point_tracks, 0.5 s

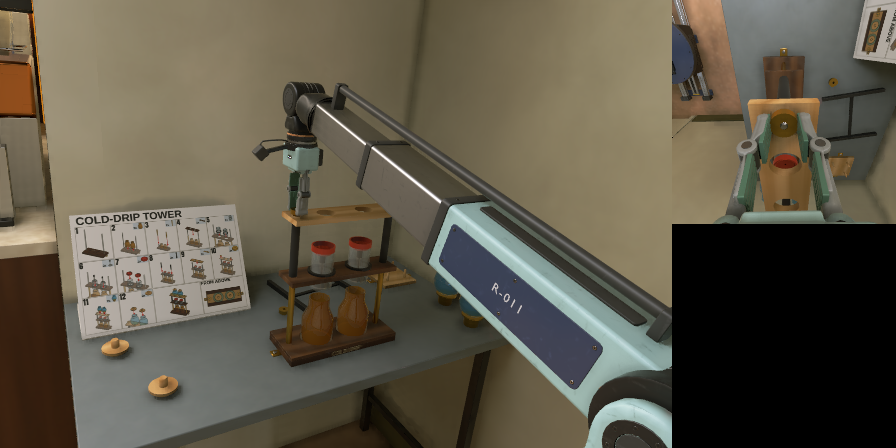R -84 -40 1059, -8 94 32, -52 -31 80, 27. Camera 1433, 9 -95 -32
0: (300.0, 150.7, 1.021)
1: (301.7, 207.8, 1.040)
2: (292.0, 201.8, 1.078)

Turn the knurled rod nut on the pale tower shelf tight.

0: (300.0, 151.1, 1.022)
1: (302.7, 208.9, 1.037)
2: (290.9, 201.4, 1.084)
